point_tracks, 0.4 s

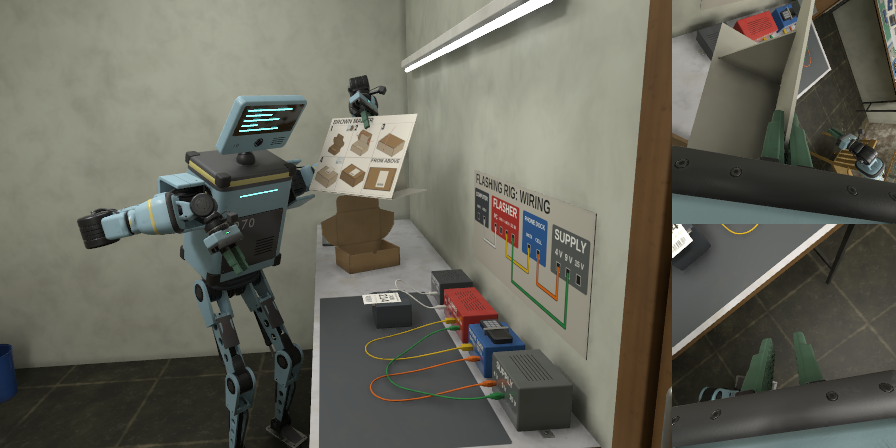R -274 127 1374, 51 86 0, -40 24 -89, 23. L 116 -356 1727, 12 85 -51, -67 -31 -68, 3. Base. Camera 647, -6 -97 -23
0: (219.0, 231.2, 1.374)
1: (244.4, 264.6, 1.393)
2: (235.9, 269.4, 1.355)
10: (362.0, 101.2, 1.788)
11: (365.0, 123.7, 1.720)
12: (368.9, 126.5, 1.735)
base: (0.000, 0.000, 0.000)

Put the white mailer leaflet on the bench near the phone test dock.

0: (219.2, 231.0, 1.374)
1: (244.6, 264.4, 1.394)
2: (236.0, 269.1, 1.356)
10: (362.1, 101.1, 1.790)
11: (365.3, 123.6, 1.722)
12: (368.8, 126.2, 1.736)
base: (0.006, -0.017, -0.017)
